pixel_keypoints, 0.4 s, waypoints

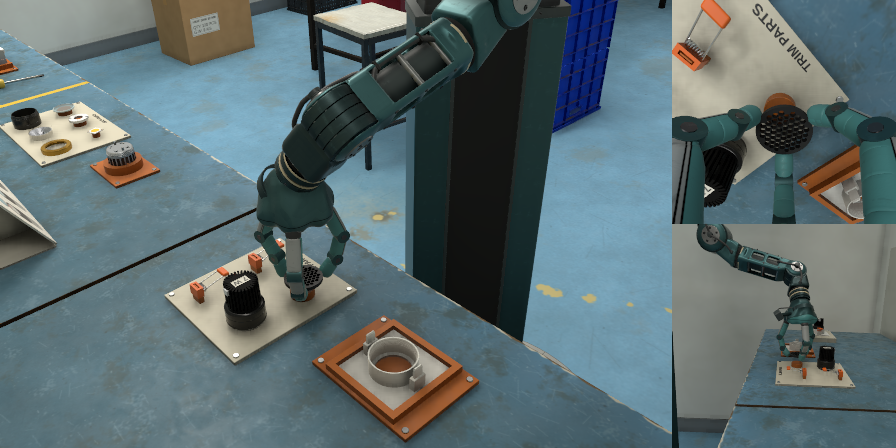R -44 67 841, 5 84 55, 83 26 -48, 47, tips 0 -32 152, 28 16 152, -28 16 152. Base. Camera 555, -5 -84 -54

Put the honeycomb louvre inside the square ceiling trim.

R513490384498609387538624400t500506498i493496498m507496498
